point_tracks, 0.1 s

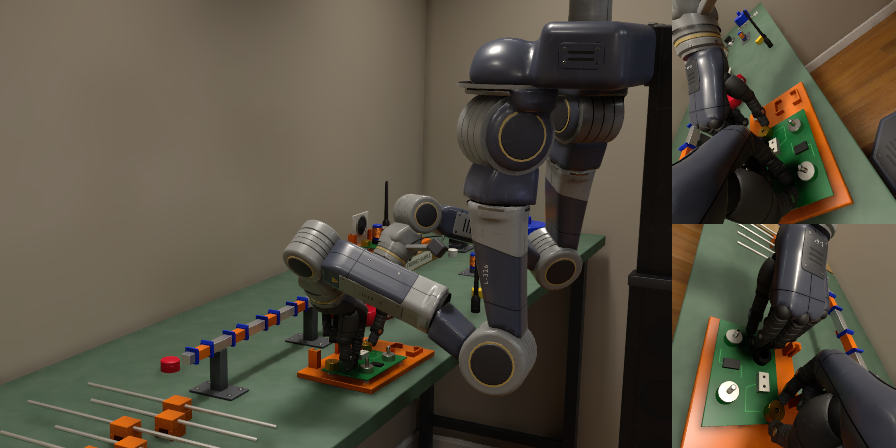R 48 198 1592, -1 98 19, -87 9 -49, 8, tips 13 31 124, 15 63 125, 7 44 70, -10 41 63, -21 41 57. L 22 219 1491, 0 98 21, -38 20 -91, 0, tips 17 -40 123, 15 -59 126, 6 -44 74, -10 -40 66, -21 -39 60. Base. Camera 533, 1 -98 -19
0: (364.1, 270.7, 1.569)
1: (370.3, 338.3, 1.598)
2: (356.3, 340.8, 1.585)
3: (0.013, 0.031, 0.124)
4: (0.015, 0.063, 0.125)
5: (0.007, 0.044, 0.070)
6: (-0.010, 0.041, 0.063)
7: (-0.021, 0.041, 0.057)
10: (349.3, 288.1, 1.465)
11: (346.4, 362.9, 1.482)
12: (351.0, 358.8, 1.500)
13: (0.017, -0.040, 0.123)
14: (0.015, -0.059, 0.126)
15: (0.006, -0.044, 0.074)
16: (-0.010, -0.040, 0.066)
17: (-0.021, -0.039, 0.060)
base: (0.000, 0.000, 0.000)

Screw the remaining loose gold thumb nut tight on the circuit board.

0: (364.3, 271.2, 1.568)
1: (372.3, 338.6, 1.598)
2: (355.2, 341.7, 1.582)
3: (0.015, 0.026, 0.124)
4: (0.016, 0.067, 0.125)
10: (348.9, 296.4, 1.470)
11: (345.9, 371.4, 1.484)
12: (350.4, 367.4, 1.502)
13: (0.018, -0.045, 0.120)
16: (-0.010, -0.040, 0.067)
17: (-0.021, -0.039, 0.059)
